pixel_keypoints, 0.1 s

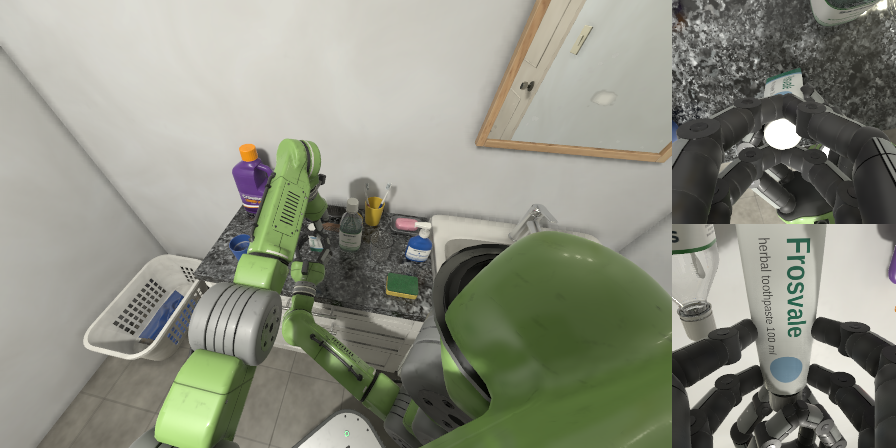R -66 38 732, 10 -84 54, -99 -7 9, 32, tips 18 -23 146, 18 25 146, -18 22 146, -18 -21 146. L -67 9 698, 4 54 84, 89 36 -27, 0, tips 19 2 145, 18 -4 145, -18 -4 145, -18 3 144. Camera 1518, 0 -70 -71

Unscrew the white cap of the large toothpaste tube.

R471574500484518501471517499t500524489i500465484m500466483r500533483 L469465498479503502472503495t500478486i500532479m500532479r500470479
